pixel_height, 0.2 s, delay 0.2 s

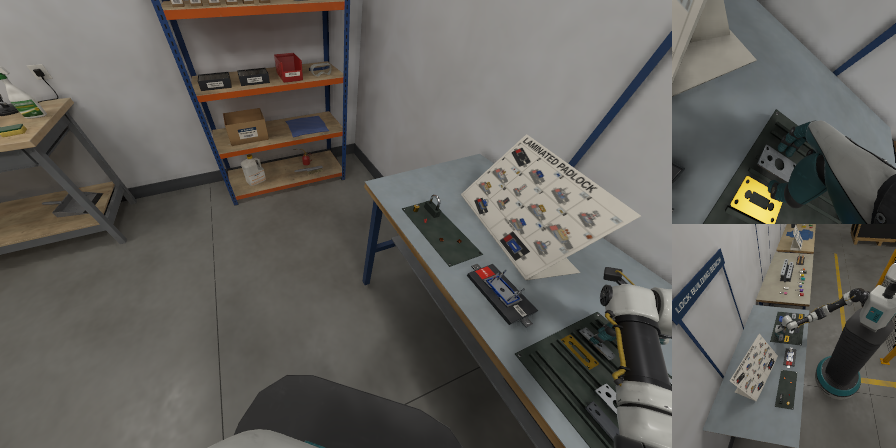R 664 651 225, -22 97 -9, 91 24 33, 44, tips 15 17 124, 24 76 125, 6 76 125, -10 40 66, -22 39 60. Base. Camera 691, 0 73 69, 100 0 0

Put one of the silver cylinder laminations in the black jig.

R596338021501499497499t500500500i500500500m500500500r500500500l500500500 B500500500
